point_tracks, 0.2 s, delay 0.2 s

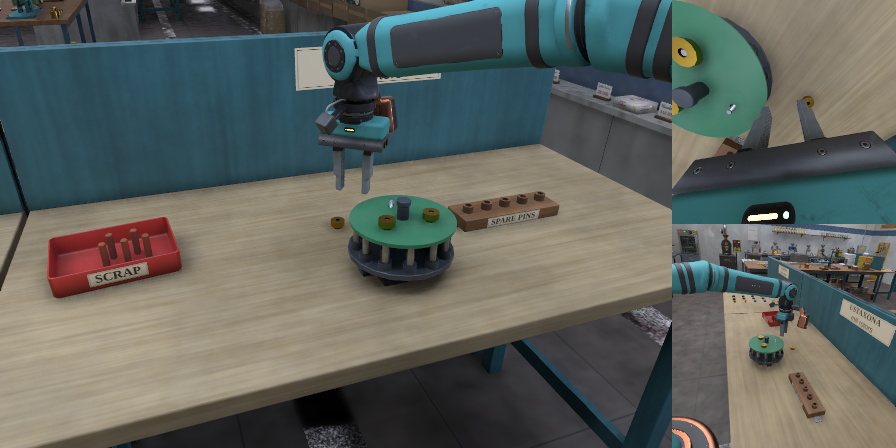R 30 -70 911, 0 88 48, -94 -16 29, 36. Base. Camera 1294, 0 -88 -48
0: (353.3, 116.6, 0.854)
1: (367.3, 185.3, 0.903)
2: (336.8, 180.8, 0.920)
base: (0.000, 0.000, 0.000)

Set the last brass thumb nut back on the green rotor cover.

0: (337.5, 135.6, 0.929)
1: (349.4, 192.4, 1.000)
2: (324.3, 199.1, 0.974)
